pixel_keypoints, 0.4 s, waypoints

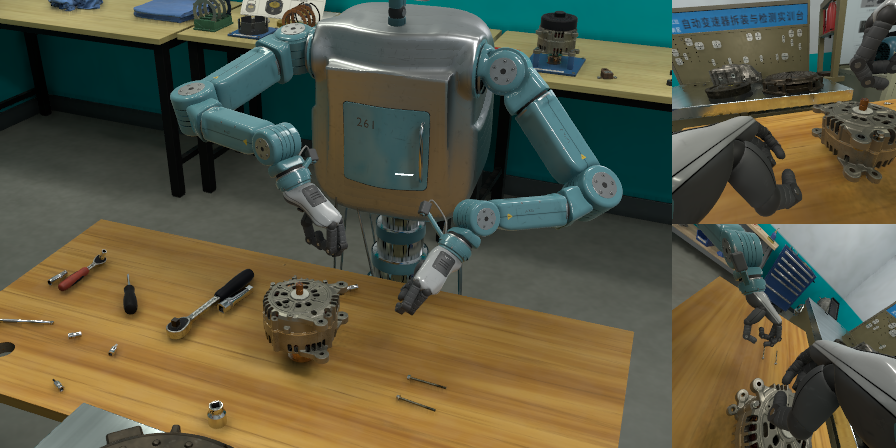R -21 56 1471, 2 88 48, 69 34 -64, 5, tips 18 33 106, 18 62 108, 6 44 74. L 116 153 1475, -59 67 45, 20 -42 89, 9, tips 17 -30 106, 18 -64 108, 7 -43 75. Base. Camera 958, -1 -87 -48

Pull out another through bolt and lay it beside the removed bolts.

R487488515485568513492575516t500499500i500500500m500500500 L601533523545568513544582509t500500500i500500500m500500500 B500500500
